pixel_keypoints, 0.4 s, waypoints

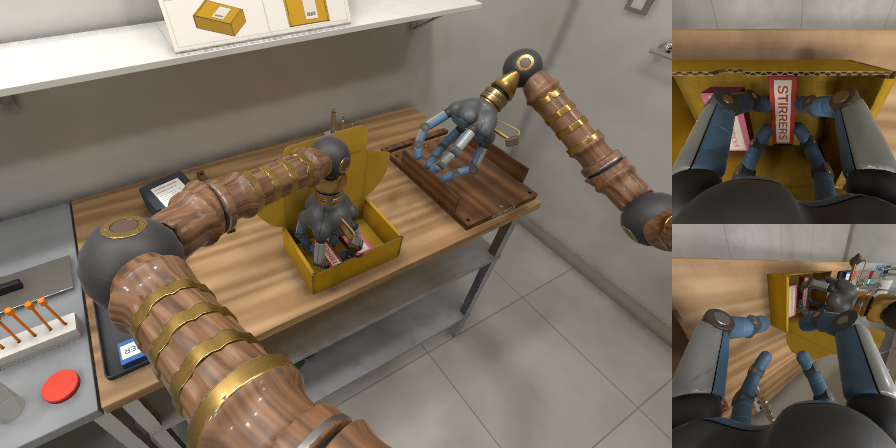R 236 -143 937, -64 73 25, -76 -63 -11, 64, tips 0 -42 179, 42 0 179, 0 42 179, -42 0 178. L -20 69 950, -3 70 71, -27 68 -68, 49, tips 0 33 177, 35 -3 177, 2 -36 178, -31 2 178. Base. Camera 1607, 3 -70 -72

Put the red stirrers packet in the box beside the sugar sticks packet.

R632352500610428501582391500t500499500i500500500m500500500r500500500 L492472472487545471496510478t500502500i503501500m499497500r496500500
